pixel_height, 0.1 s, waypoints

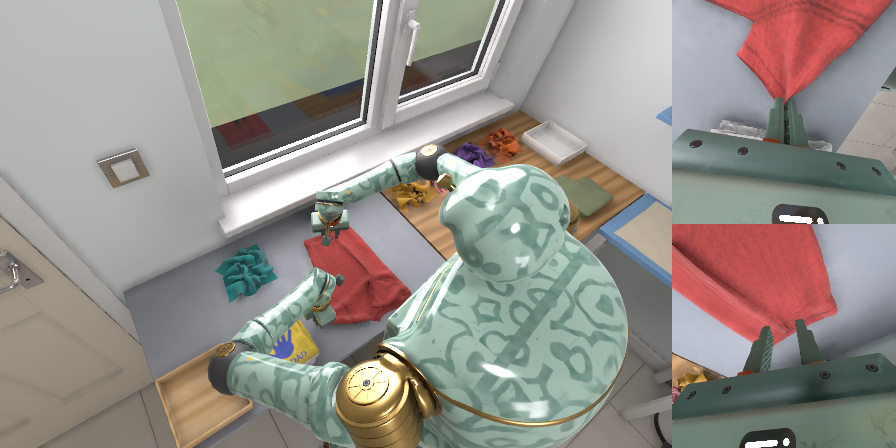R 28 954 692, 4 98 18, -99 6 -10, 30. L -5 1015 427, 0 100 -1, 55 0 -83, 3. Base. Camera 1049, 4 79 61, 100 -5 0

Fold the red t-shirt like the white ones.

R326233089503491500500 L317319034500500500502 B500500500
